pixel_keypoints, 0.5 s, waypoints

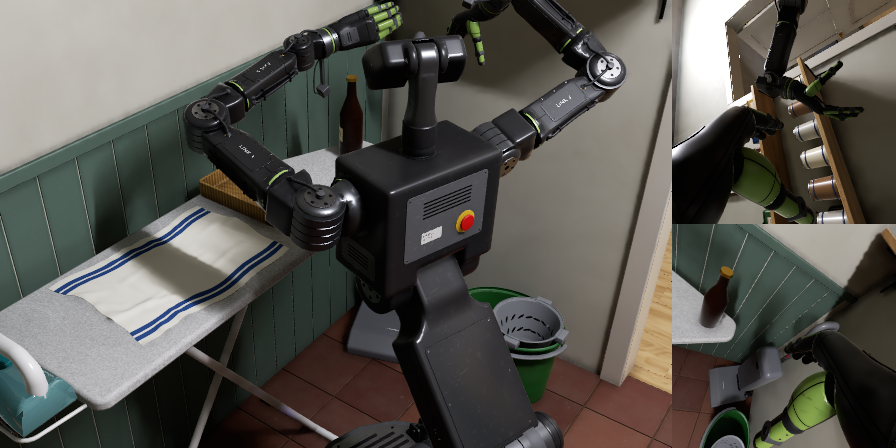R 315 -418 1994, 0 84 55, -58 -45 68, 96, tips 15 -12 123, 21 106 124, 4 106 125, -13 107 122, -28 104 102. L 89 -461 1882, 37 -50 78, -89 4 45, 96, tips 15 12 123, 21 -106 124, 4 -106 125, -13 -107 122, -28 -104 102. Base. Camera 1947, 0 -83 -55

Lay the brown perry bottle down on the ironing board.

R631173500 L475226550491277544500207567t500500500i500500500m500500500l500500500 B500500500
